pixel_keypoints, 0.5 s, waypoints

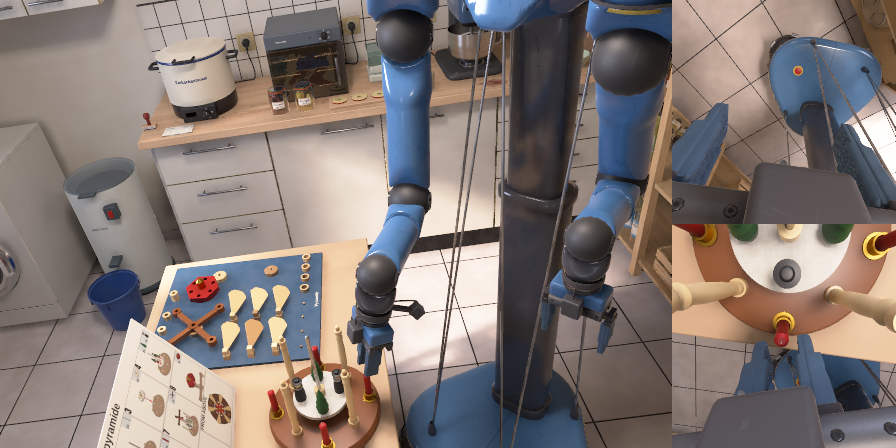R 64 283 1132, -5 85 52, -36 -50 79, 24. L 451 206 1058, 13 81 57, -75 -29 59, 94. Base. Camera 1008, -14 -81 -57

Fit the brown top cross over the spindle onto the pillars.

R528582551527663543516640547 L743590500 B500500500
